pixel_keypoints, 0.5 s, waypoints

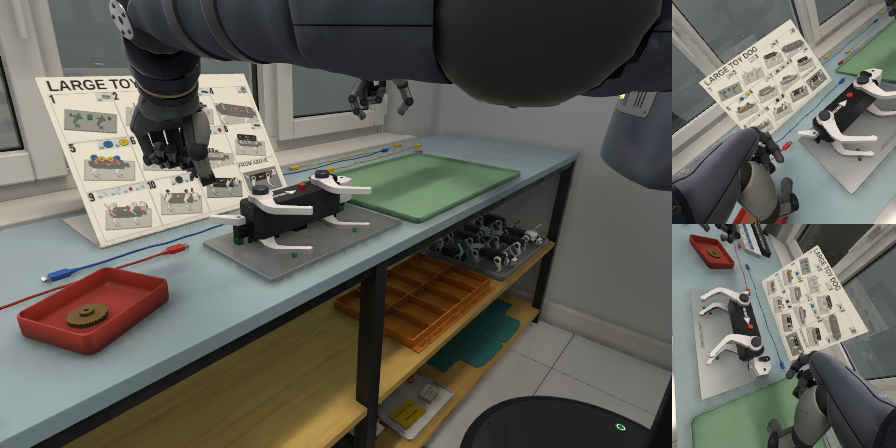R 90 -214 821, 12 89 44, -99 9 10, 40, tips 15 9 115, 15 84 117, 6 44 74, -10 40 66, -22 39 59. L -173 -52 536, 12 88 45, 54 32 -78, 12, tips 18 -28 107, 18 -66 108, 7 -43 74, -10 -40 66, -21 -39 60. Base. Camera 1024, 2 -93 -37

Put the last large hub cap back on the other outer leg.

done
